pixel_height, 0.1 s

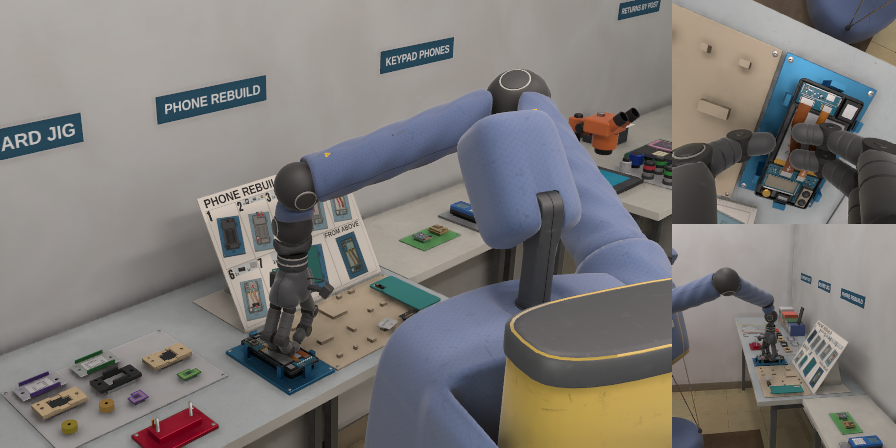R -79 907 1479, -1 100 -1, -48 -2 -88, 15, tips 0 -21 159, 15 17 157, -15 17 157. Base. Camera 935, 0 40 92, 100 -1 0

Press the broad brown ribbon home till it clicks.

R293350015501500499505i500505507m500505507 B500500500
